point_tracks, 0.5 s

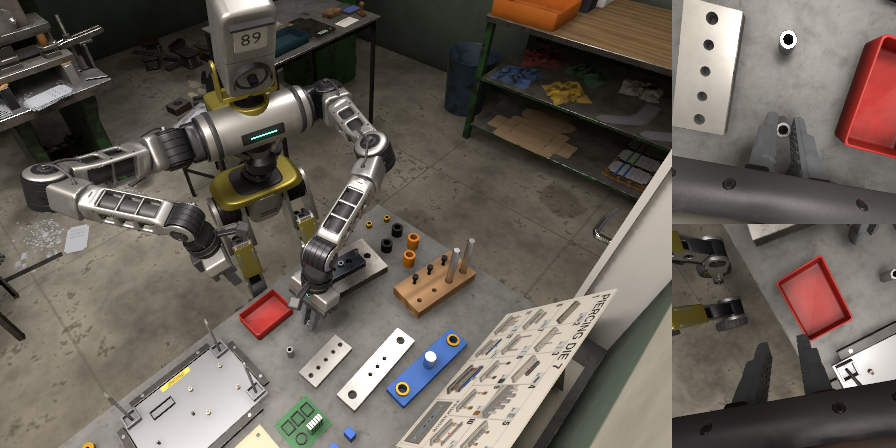R -236 116 989, 25 57 78, 46 63 -62, 27. L -63 232 1020, -15 81 57, -74 -47 48, 14. Base. Camera 935, -3 -69 -73
0: (206.9, 245.8, 0.896)
1: (229.1, 266.5, 1.004)
2: (235.6, 280.9, 0.975)
10: (314.4, 284.0, 0.951)
11: (303.3, 316.7, 1.028)
12: (313.5, 325.1, 1.012)
base: (0.000, 0.000, 0.000)

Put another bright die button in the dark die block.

0: (206.9, 245.8, 0.896)
1: (229.1, 266.5, 1.004)
2: (235.5, 280.9, 0.975)
10: (330.0, 246.0, 0.942)
11: (313.8, 280.5, 1.018)
12: (321.4, 287.7, 1.006)
